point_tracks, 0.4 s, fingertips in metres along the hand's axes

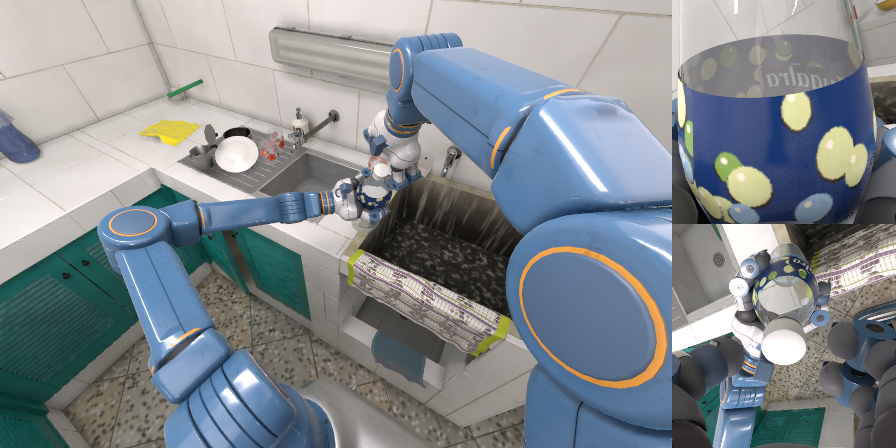R 101 -123 539, -4 33 94, 51 82 -27, 47, tips 0 -35 108, 15 34 109, -15 34 109. L 106 -72 677, 98 -15 10, 17 93 -32, 63, tips 0 43 116, 15 -42 117, -15 -42 117. Camera 1579, 0 -68 -73
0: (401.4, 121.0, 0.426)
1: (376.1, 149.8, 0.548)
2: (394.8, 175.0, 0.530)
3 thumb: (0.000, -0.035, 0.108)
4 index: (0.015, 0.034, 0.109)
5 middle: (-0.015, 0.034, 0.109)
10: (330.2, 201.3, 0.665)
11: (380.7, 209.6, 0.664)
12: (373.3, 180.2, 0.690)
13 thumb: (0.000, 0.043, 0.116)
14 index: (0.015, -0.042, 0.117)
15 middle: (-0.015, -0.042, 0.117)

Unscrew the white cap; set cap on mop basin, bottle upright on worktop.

0: (394.2, 131.6, 0.453)
1: (375.1, 158.8, 0.574)
2: (387.2, 178.7, 0.558)
3 thumb: (0.000, -0.028, 0.108)
4 index: (0.015, 0.027, 0.109)
5 middle: (-0.015, 0.027, 0.109)
10: (330.2, 201.2, 0.664)
11: (380.0, 206.8, 0.666)
12: (373.9, 182.6, 0.688)
13 thumb: (0.000, 0.027, 0.112)
14 index: (0.016, -0.029, 0.115)
15 middle: (-0.014, -0.028, 0.115)
